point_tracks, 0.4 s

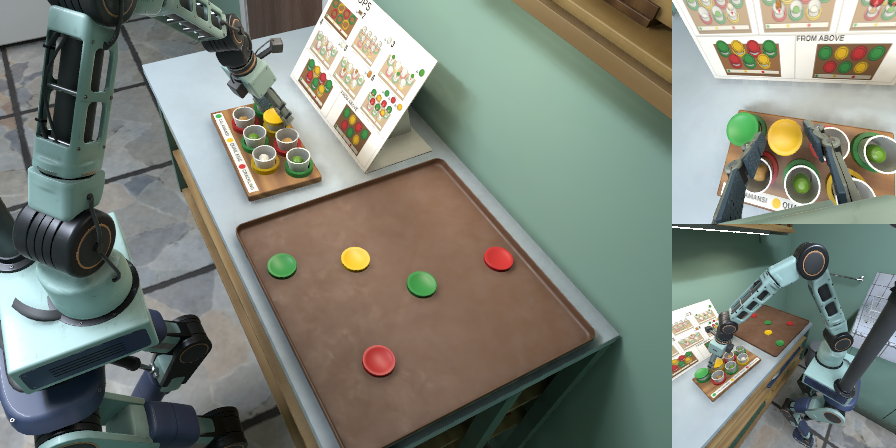R -145 -271 1320, 26 34 90, 73 54 -41, 67. Base. Camera 918, 4 -65 -76
0: (253.7, 79.9, 1.212)
1: (261.2, 100.6, 1.339)
2: (286.5, 117.2, 1.302)
base: (0.000, 0.000, 0.000)

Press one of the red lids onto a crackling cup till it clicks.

0: (253.6, 74.3, 1.199)
1: (261.2, 95.7, 1.326)
2: (286.8, 112.3, 1.290)
